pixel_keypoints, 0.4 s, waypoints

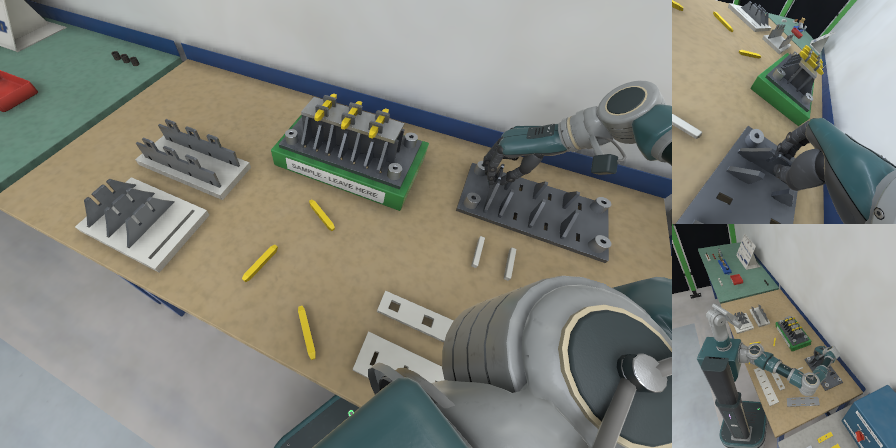R 338 -96 648, -5 52 85, -90 -40 19, 3, tips 14 37 124, 24 55 126, 7 55 126, -10 43 56, -22 42 51. Base. Head -35 56. Camera 542, 0 -56 -83

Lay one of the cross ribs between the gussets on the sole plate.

R694364500668435499651426502t500493500i500507500m500508500r500499502l500500500 B500500500
